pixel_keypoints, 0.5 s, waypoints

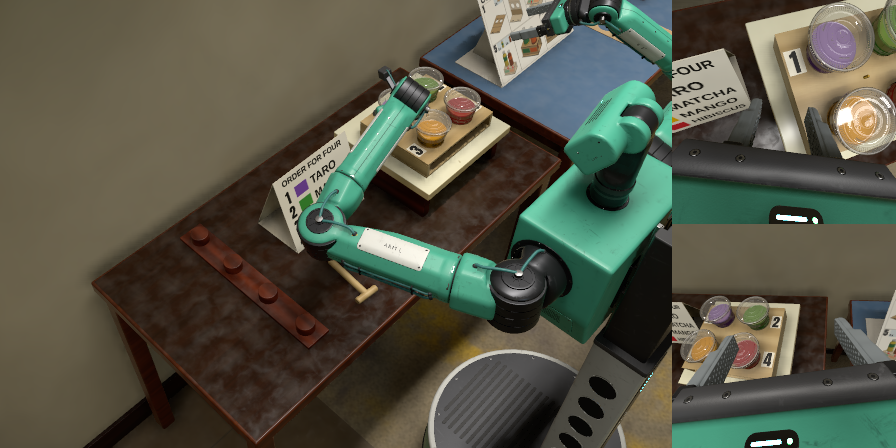R 475 -507 1874, -74 3 67, 48 -67 56, 110. L 135 -247 1845, -14 16 98, 94 -28 18, 50. Base. Camera 1526, 0 -64 -77

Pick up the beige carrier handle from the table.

R731185500677220500694180500 L535432498536452497513469492 B500500500
